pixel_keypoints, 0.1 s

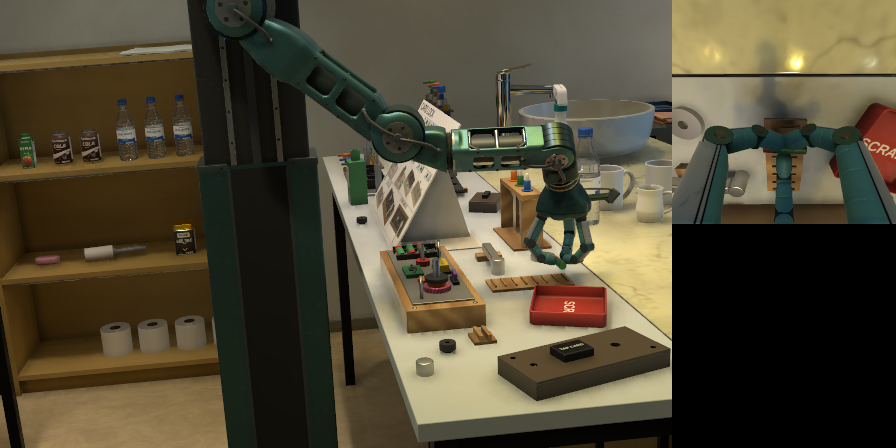R 417 72 1614, 7 96 26, -43 26 -86, 9, tips 0 -8 133, 7 4 135, -19 11 137. Base. Camera 1373, -7 -96 -26

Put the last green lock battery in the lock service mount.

R721447485721541484720546488t500500500i495497496m508496495 B500500500
